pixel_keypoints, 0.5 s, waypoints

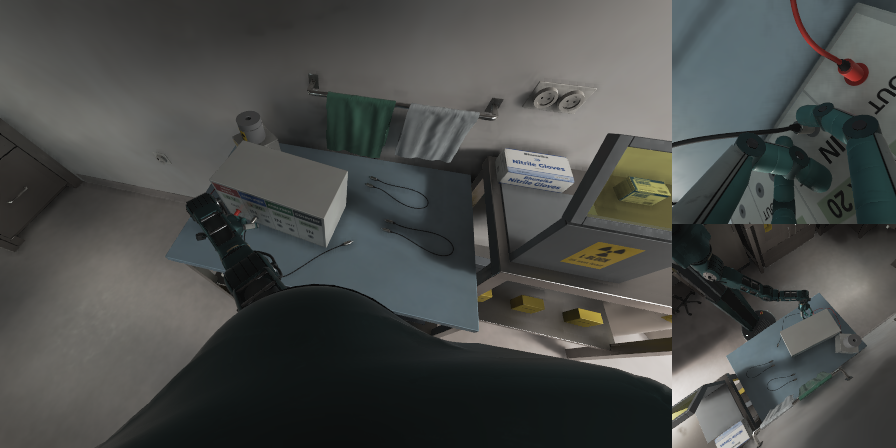R -306 14 872, 22 -6 97, 29 -95 -12, 32, tips 0 30 107, 19 11 152, -19 11 152. Base. Camera 812, 0 -51 -86

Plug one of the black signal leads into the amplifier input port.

R389509500411512499413497502t500500499i489493499m511493499 B500500500
